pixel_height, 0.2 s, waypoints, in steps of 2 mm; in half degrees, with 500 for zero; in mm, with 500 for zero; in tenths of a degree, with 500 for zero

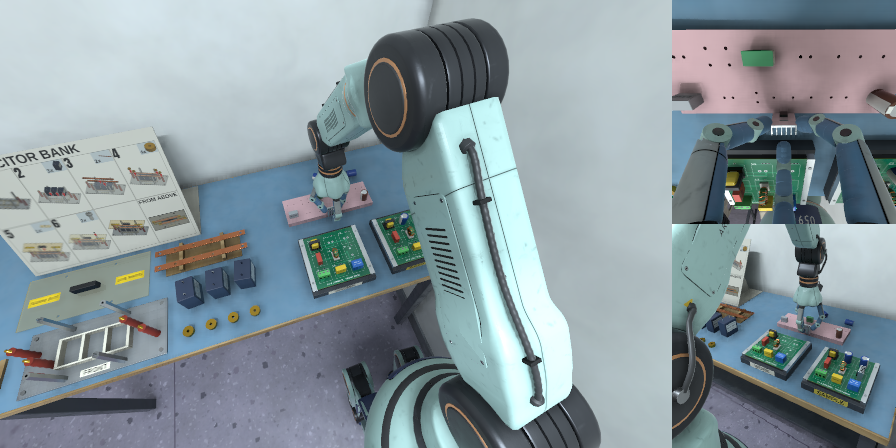R -9 644 460, 3 100 -8, 98 -5 -21, 30, tips 0 -24 146, 20 12 146, -19 11 146. Base. Camera 1490, 0 84 54, 100 0 0

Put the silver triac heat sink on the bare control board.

R332209424502500500497t500502499i498497499m500500500
